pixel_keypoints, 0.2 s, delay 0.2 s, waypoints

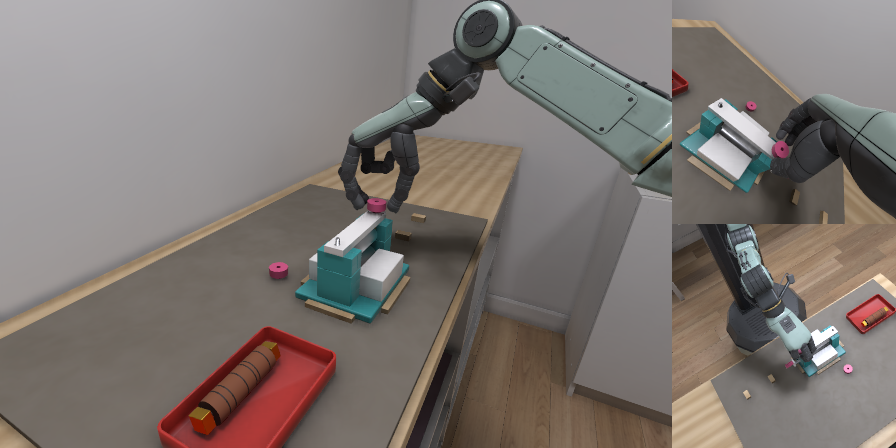R 64 -39 596, -2 91 42, -93 -17 34, 33, tips 19 30 148, 31 82 149, 8 82 149, -13 48 80. Camera 334, 2 -91 -41

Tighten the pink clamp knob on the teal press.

R545345504554463514524461489t500500500i500500500m500500500r500500499
